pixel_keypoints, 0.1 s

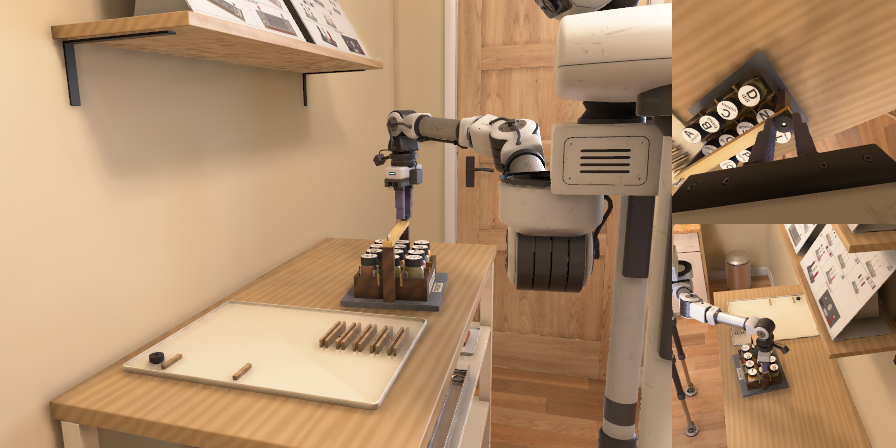R 172 -26 1430, 3 98 19, 58 -17 79, 24. Base. Camera 422, -4 -98 -19

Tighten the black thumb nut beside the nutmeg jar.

R566413500561486495573481504 B500500500
